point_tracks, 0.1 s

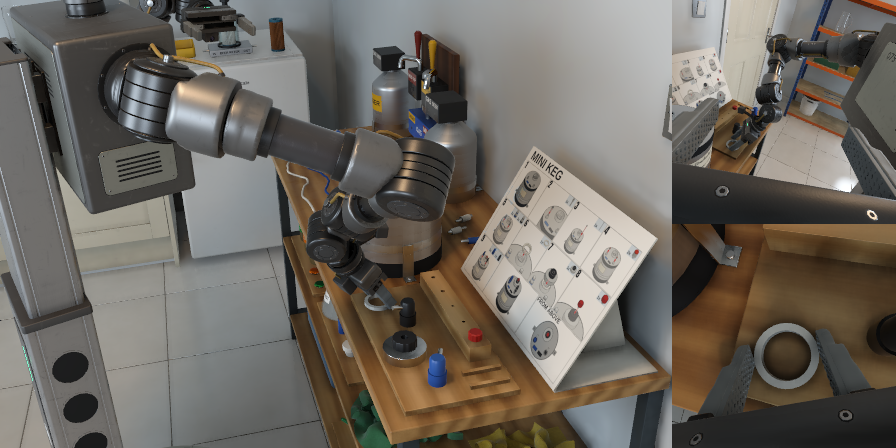R 84 140 1497, 48 57 67, 60 33 -72, 56. L -234 -405 1603, 48 47 -74, -88 20 -44, 110. Camera 833, -5 -89 -45
0: (349.1, 261.6, 1.417)
1: (365.6, 286.5, 1.524)
2: (390.5, 302.0, 1.469)
10: (204.0, 15.8, 1.692)
11: (194.6, 33.8, 1.575)
12: (252.5, 28.5, 1.632)

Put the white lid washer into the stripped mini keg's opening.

0: (350.8, 249.7, 1.406)
1: (367.9, 275.8, 1.512)
2: (391.8, 290.3, 1.460)
10: (204.0, 15.8, 1.692)
11: (194.5, 33.8, 1.575)
12: (252.5, 28.5, 1.632)
